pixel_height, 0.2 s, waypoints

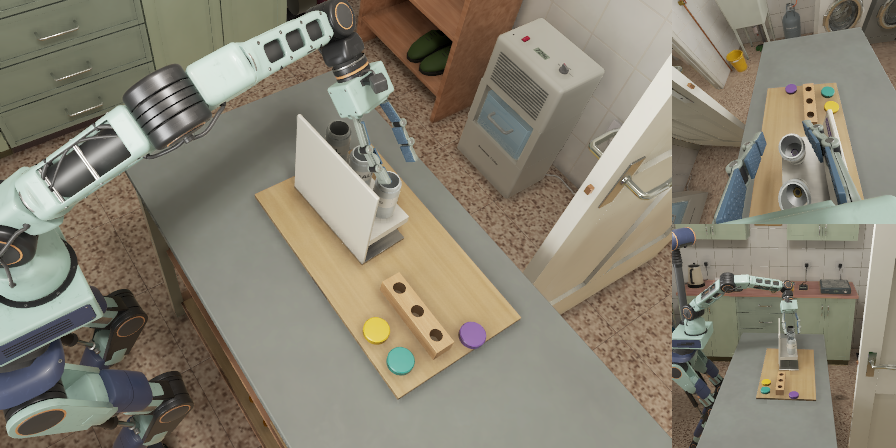R 183 885 737, 49 74 -46, -68 0 -73, 66. Base. Camera 1142, 7 83 56, 100 -8 0

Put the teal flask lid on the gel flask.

R407177263499488499500 B500500500
